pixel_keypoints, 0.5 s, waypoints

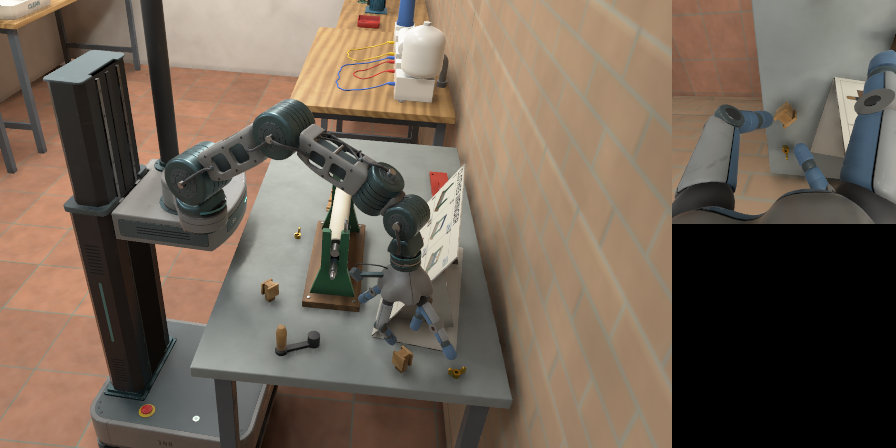R 140 219 1171, 3 89 46, 77 -32 56, 47, tips 0 -33 158, 124 0 138, 0 33 157, -124 0 138. Base. Camera 1693, 5 -83 -55

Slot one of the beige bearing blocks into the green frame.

R566622528553702526577679528t500500500i499500500m500500500r500500500 B500500500
